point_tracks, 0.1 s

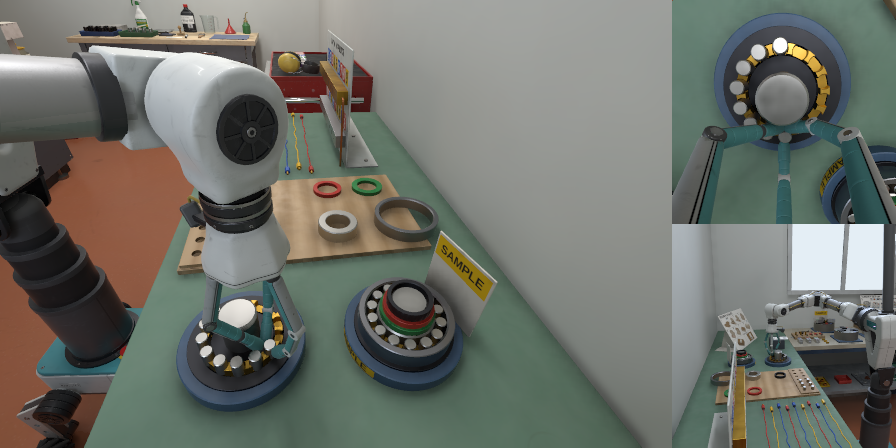R -94 152 403, -4 79 61, 90 -24 37, 10, tips 0 -6 200, 6 3 200, -18 11 200. Base. Camera 1270, 3 -80 -60
0: (251.0, 276.3, 0.330)
1: (251.6, 344.0, 0.397)
2: (274.0, 335.3, 0.408)
3: (0.000, -0.006, 0.200)
4: (0.006, 0.003, 0.200)
5: (-0.018, 0.011, 0.200)
base: (0.000, 0.000, 0.000)

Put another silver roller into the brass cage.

0: (250.8, 276.5, 0.330)
1: (255.2, 342.7, 0.399)
2: (270.3, 336.8, 0.407)
3: (0.000, -0.004, 0.199)
4: (0.000, 0.002, 0.198)
5: (-0.012, 0.008, 0.200)
